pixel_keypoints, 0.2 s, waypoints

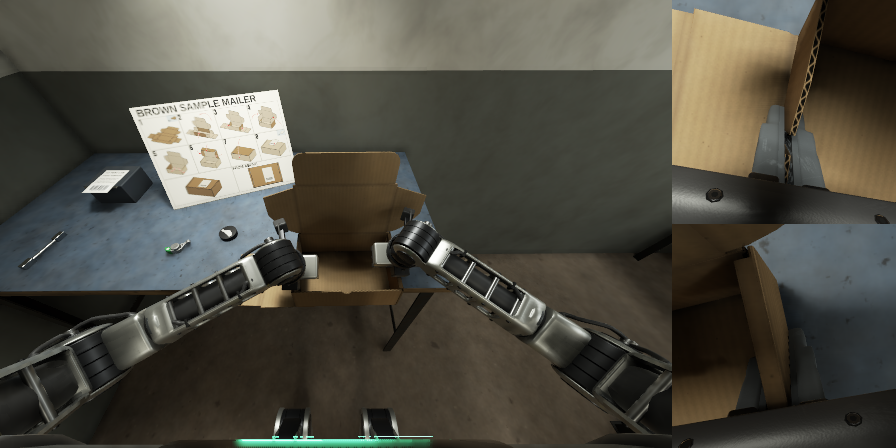R 135 99 580, 0 32 95, 100 -1 1, 10. L -94 118 562, -1 27 96, 100 -1 1, 2. Base. Head 0 49. Camera 520, 0 -66 -75

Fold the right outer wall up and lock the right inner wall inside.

R562551536545562530554561530 L454565519465570515460570515 B500500500 E501500
